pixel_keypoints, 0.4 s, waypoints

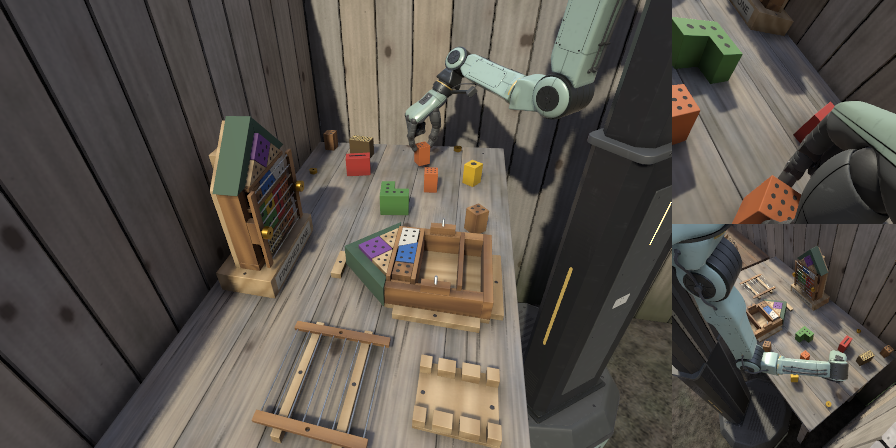R 278 -257 1238, 10 80 59, -97 22 -13, 18, tips 19 30 148, 21 81 150, 8 52 78, -13 49 70. Base. Camera 637, -10 -80 -59

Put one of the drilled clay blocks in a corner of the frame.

R578295435581353440574356439t503525493i503476493m500501498r500503497 B500500500
